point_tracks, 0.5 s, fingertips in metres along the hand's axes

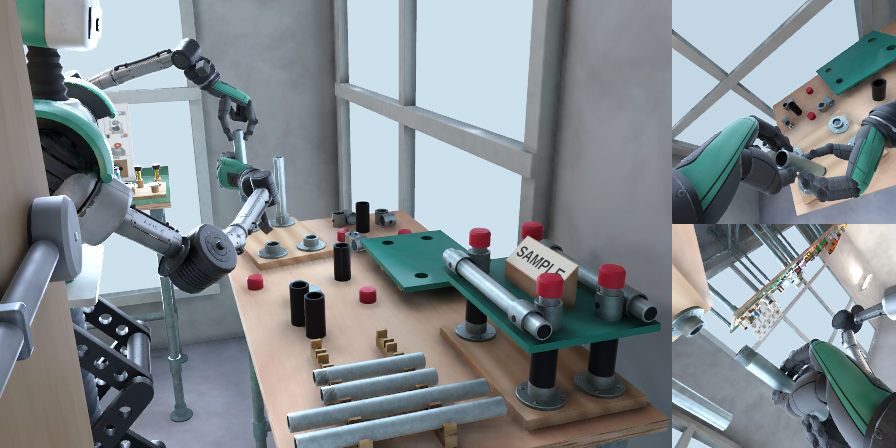R -231 -135 1571, 12 -40 91, -99 4 15, 18, tips 14 31 124, 21 63 125, 4 64 125, -13 65 122, -27 60 109. L -236 -215 1543, 3 95 32, -93 14 -33, 19, tips 15 -28 124, 24 -62 125, 6 -62 125, -9 -40 63, -21 -39 57. Base. Camera 566, -3 -95 -32
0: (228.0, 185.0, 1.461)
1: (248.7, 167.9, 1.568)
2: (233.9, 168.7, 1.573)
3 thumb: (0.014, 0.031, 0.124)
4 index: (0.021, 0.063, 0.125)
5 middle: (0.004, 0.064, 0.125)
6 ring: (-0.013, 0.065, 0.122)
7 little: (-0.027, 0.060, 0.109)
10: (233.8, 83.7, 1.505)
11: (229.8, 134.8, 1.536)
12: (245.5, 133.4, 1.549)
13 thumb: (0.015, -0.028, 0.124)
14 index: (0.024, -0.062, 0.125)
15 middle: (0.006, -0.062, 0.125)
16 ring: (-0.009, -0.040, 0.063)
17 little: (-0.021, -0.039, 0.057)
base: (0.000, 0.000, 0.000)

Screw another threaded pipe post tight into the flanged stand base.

0: (227.9, 184.7, 1.461)
1: (249.1, 167.6, 1.567)
2: (233.4, 168.5, 1.573)
3 thumb: (0.015, 0.029, 0.124)
4 index: (0.021, 0.064, 0.125)
5 middle: (0.004, 0.065, 0.125)
6 ring: (-0.013, 0.067, 0.122)
7 little: (-0.027, 0.062, 0.109)
10: (233.6, 83.6, 1.504)
11: (232.7, 134.4, 1.538)
12: (242.2, 133.5, 1.546)
13 thumb: (0.017, -0.053, 0.115)
14 index: (0.021, -0.048, 0.120)
15 middle: (0.005, -0.050, 0.120)
16 ring: (-0.010, -0.040, 0.057)
17 little: (-0.021, -0.040, 0.053)
